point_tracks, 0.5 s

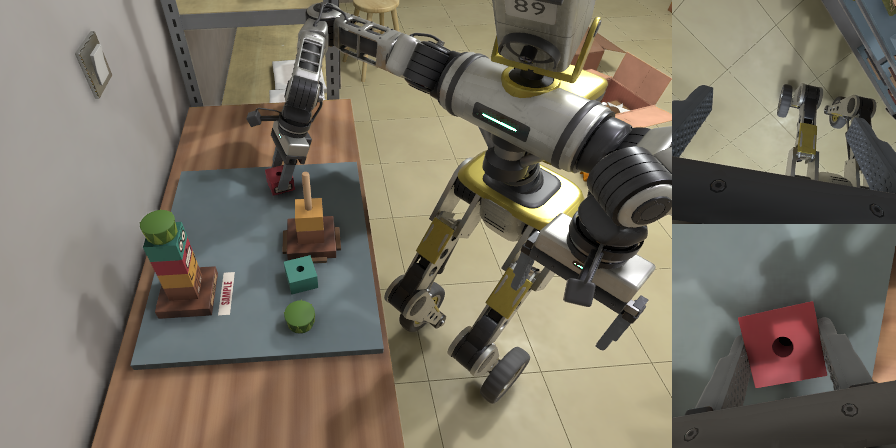R -129 -109 1059, -29 74 60, -36 -67 65, 52. L 289 108 594, 2 69 73, -66 -53 53, 110. Camera 742, -2 -69 -73
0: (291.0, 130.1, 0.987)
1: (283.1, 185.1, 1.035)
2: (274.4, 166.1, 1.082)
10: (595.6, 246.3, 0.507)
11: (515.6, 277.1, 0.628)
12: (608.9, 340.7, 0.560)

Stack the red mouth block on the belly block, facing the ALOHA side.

0: (294.0, 103.2, 0.911)
1: (289.5, 164.0, 0.957)
2: (274.4, 149.4, 0.993)
10: (595.7, 246.1, 0.507)
11: (515.7, 277.0, 0.628)
12: (609.0, 340.6, 0.560)
